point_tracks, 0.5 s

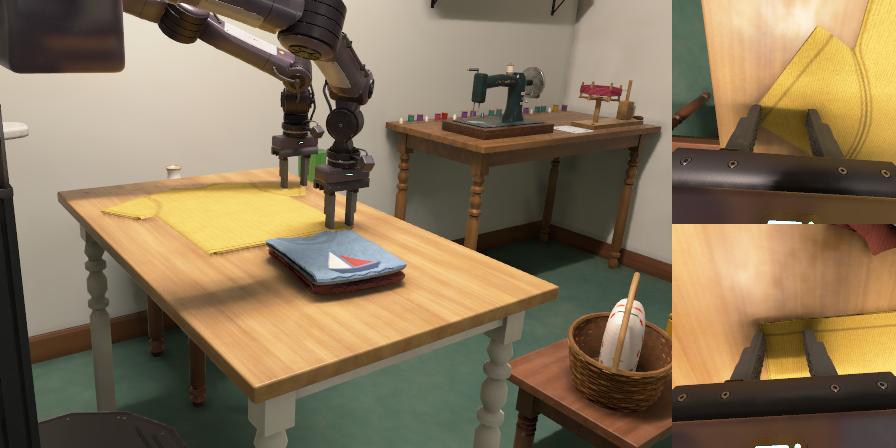R 8 -6 1337, -5 95 31, -81 14 -57, 40. L -107 -107 1620, -5 95 32, -81 15 -57, 48. Base. Camera 1211, 5 -95 -32
0: (341.8, 164.4, 1.299)
1: (350.0, 218.1, 1.354)
2: (326.9, 222.1, 1.320)
10: (294.3, 134.7, 1.582)
11: (281.6, 182.7, 1.601)
12: (304.2, 179.7, 1.639)
base: (0.000, 0.000, 0.000)

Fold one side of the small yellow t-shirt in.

0: (341.0, 166.1, 1.298)
1: (347.8, 219.7, 1.352)
2: (327.5, 223.4, 1.322)
10: (292.9, 135.7, 1.581)
11: (281.9, 183.6, 1.603)
12: (301.1, 181.0, 1.636)
